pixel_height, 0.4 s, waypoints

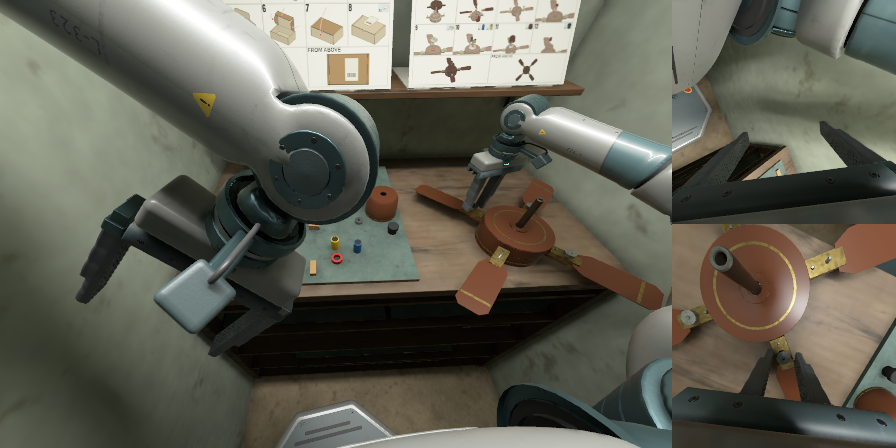R 403 483 530, 0 100 0, -96 0 -29, 38. L -190 266 108, -70 70 -12, -71 -68 16, 128. Base. Camera 556, 0 73 68, 100 0 0

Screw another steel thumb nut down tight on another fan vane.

R473203073500498500500 L162317290 B500500500
